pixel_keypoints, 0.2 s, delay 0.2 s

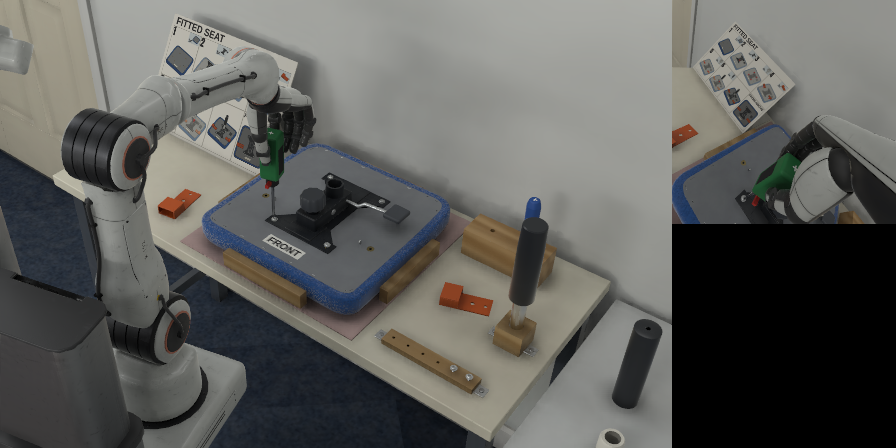R -132 -155 1821, 0 77 64, 31 -60 73, 35, tips 26 39 176, 30 96 178, 5 96 178, -18 89 173, -39 92 155. Base. Camera 1298, 0 -77 -64

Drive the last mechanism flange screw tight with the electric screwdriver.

R448288466446373471455357465t504533489i499479494m501489496r499501500l500500500 B500500500
